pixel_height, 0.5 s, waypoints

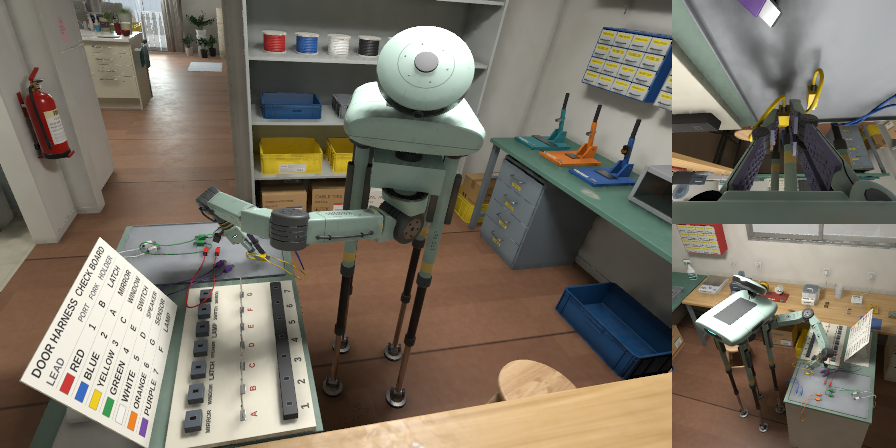R -210 804 1047, 53 84 7, -12 0 99, 13. Base. Camera 861, 4 54 84, 100 -7 0

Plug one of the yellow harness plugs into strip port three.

R259248138501535528487 B500500500
